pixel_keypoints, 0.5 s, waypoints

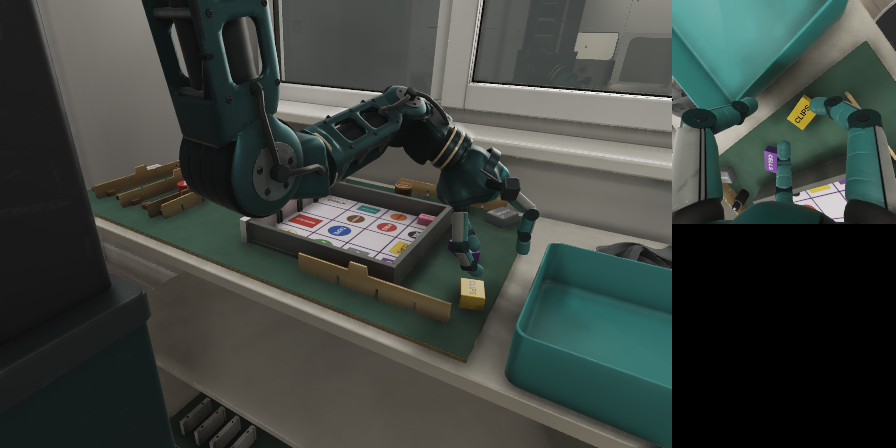R 228 41 625, 35 88 33, -90 22 37, 69, tips 0 -43 152, 37 21 152, -37 21 153. Base. Camera 407, 1 -90 -43

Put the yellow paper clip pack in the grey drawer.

R626488550674582549618596545t500501500i500500500m501499500
